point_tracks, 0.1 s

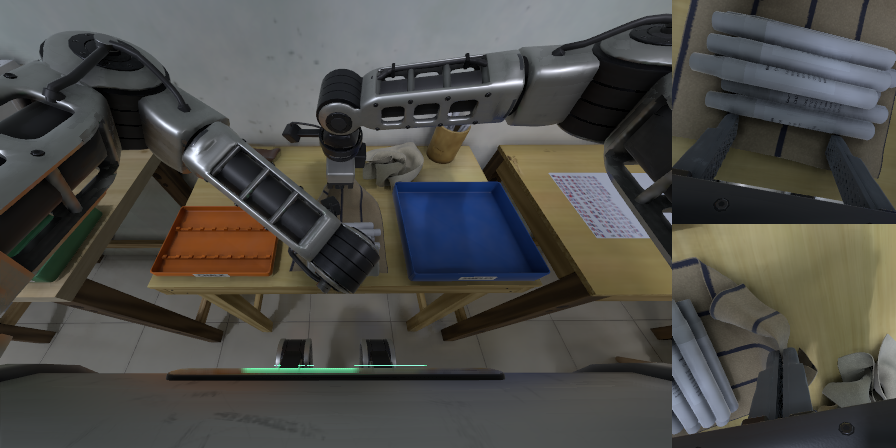R 8 -93 496, 0 32 95, 0 -95 32, 2. L 11 77 460, 0 18 98, 100 0 0, 80. Base. Head 0 56. Camera 441, 0 -56 -83
0: (339.5, 145.9, 0.382)
1: (338.7, 185.4, 0.492)
2: (338.6, 176.6, 0.499)
10: (341.9, 259.4, 0.342)
11: (364.5, 260.8, 0.460)
12: (315.8, 260.8, 0.460)
base: (0.000, 0.000, 0.000)
head: (-0.001, 0.980)

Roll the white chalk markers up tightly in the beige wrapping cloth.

0: (339.4, 154.7, 0.386)
1: (338.5, 189.7, 0.498)
2: (338.5, 181.5, 0.504)
10: (341.3, 262.4, 0.341)
11: (364.0, 263.4, 0.459)
12: (315.3, 263.3, 0.459)
head: (-0.003, 0.978)
